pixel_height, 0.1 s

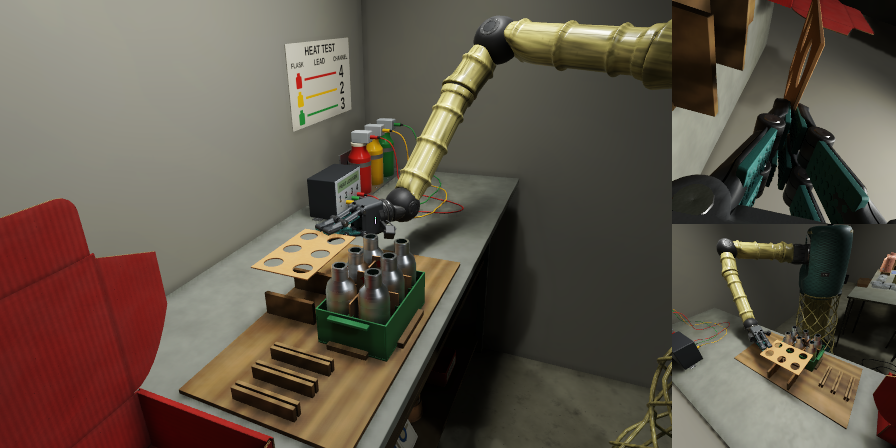R -44 418 961, -80 0 -60, 0 -100 0, 3. Camera 555, -2 39 92, 100 6 0

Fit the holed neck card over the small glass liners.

R332218169500500500498
